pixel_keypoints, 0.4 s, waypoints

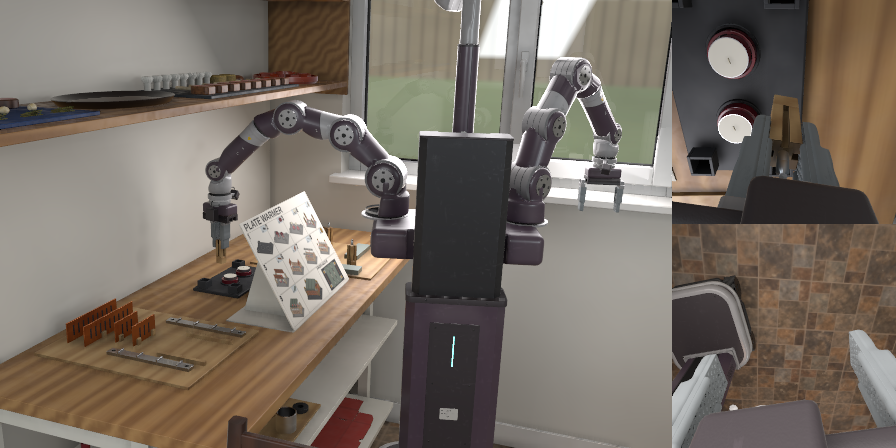R 796 -51 2123, -2 97 26, 99 5 -9, 94. L -343 57 2087, -2 96 26, -85 -16 51, 21. Base. Camera 717, 2 -97 -26

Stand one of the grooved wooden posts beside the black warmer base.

R764415500 L369482462365541460374544464 B501500500
